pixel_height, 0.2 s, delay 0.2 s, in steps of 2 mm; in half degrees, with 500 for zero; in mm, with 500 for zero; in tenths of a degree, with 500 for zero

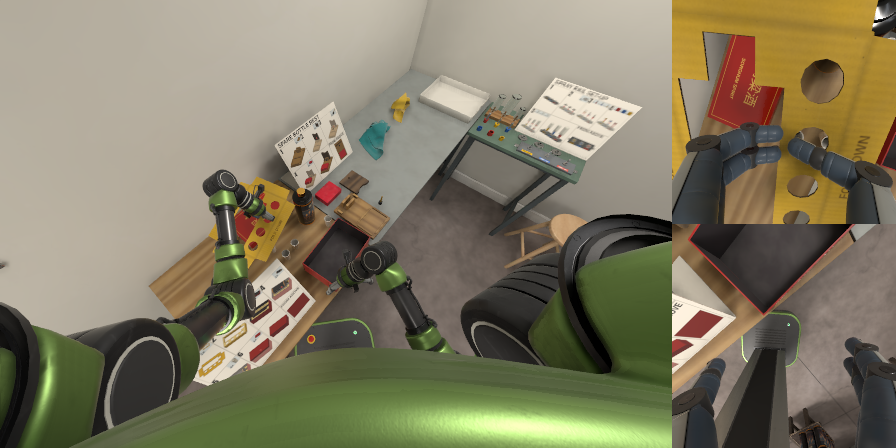R 47 776 182, 1 100 0, 95 -1 30, 126, tips 0 -74 145, 12 73 146, -12 73 146. L -293 771 453, -4 97 23, 91 13 -38, 5, tips 0 12 129, 12 -9 131, -12 -9 131. Base. Camera 1783, 0 88 47, 100 0 0

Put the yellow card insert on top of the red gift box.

R348285503500499502500t500500500m500500500 L286203528504509494495t500492495i500506497m500506496 B500500500
